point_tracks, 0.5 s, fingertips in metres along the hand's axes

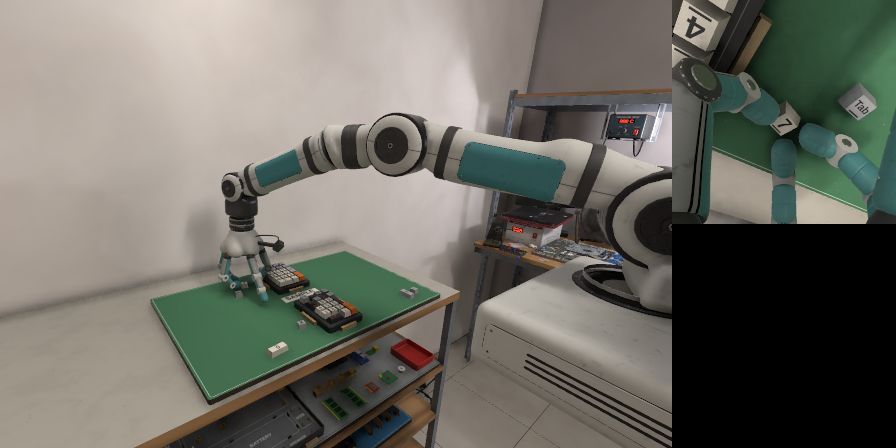R -235 154 876, -5 96 27, -94 5 -33, 22, tips 0 -19 133, 112 -36 130, 11 15 133, -12 16 133, -113 -37 129. Base. Camera 415, 4 -96 -27
0: (241.5, 238.6, 0.843)
1: (251.3, 282.4, 0.883)
2: (234.2, 284.1, 0.869)
3 thumb: (0.000, -0.019, 0.133)
4 index: (0.112, -0.036, 0.130)
5 middle: (0.011, 0.015, 0.133)
6 ring: (-0.012, 0.016, 0.133)
7 little: (-0.113, -0.037, 0.129)
base: (0.000, 0.000, 0.000)

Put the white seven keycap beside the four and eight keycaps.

0: (241.2, 239.9, 0.844)
1: (246.5, 284.0, 0.880)
2: (238.5, 284.9, 0.873)
3 thumb: (0.000, -0.014, 0.132)
4 index: (0.113, -0.037, 0.130)
5 middle: (0.008, 0.011, 0.132)
6 ring: (-0.009, 0.012, 0.132)
7 little: (-0.113, -0.037, 0.130)
